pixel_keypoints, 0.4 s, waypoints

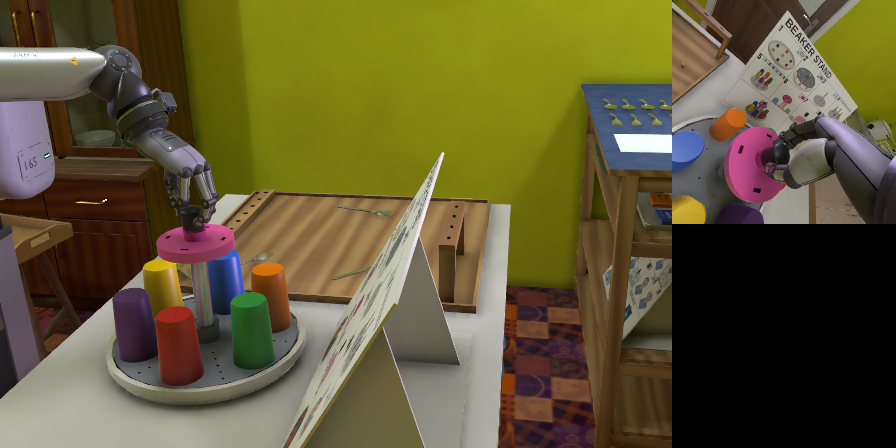R -186 -13 963, 3 93 36, 84 17 -52, 21, tips 12 23 104, 20 56 105, 5 57 105, -9 35 48. Base. Camera 1336, -4 -93 -37

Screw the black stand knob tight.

R344347498358478500353489496t501509497i499494499m499495498r500500499 B500500500
